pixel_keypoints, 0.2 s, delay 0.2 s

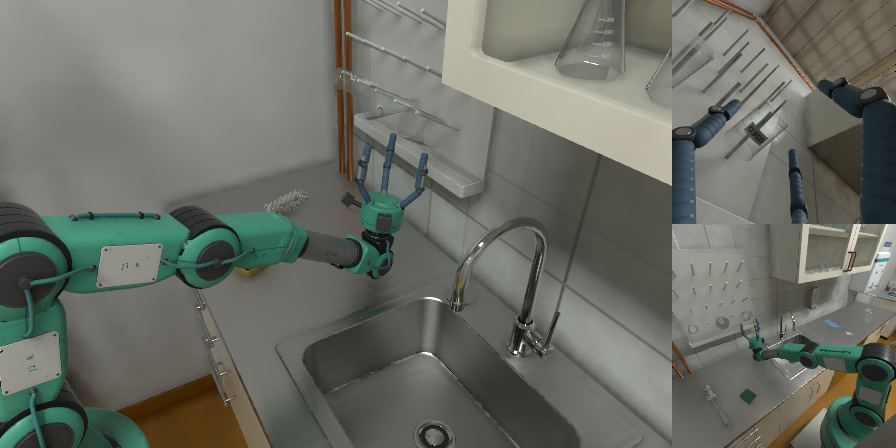R 130 -173 1122, 13 -87 -47, -88 12 -46, 125. Camera 844, -3 -83 -55

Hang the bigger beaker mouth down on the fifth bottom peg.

R544454496578377493526383496
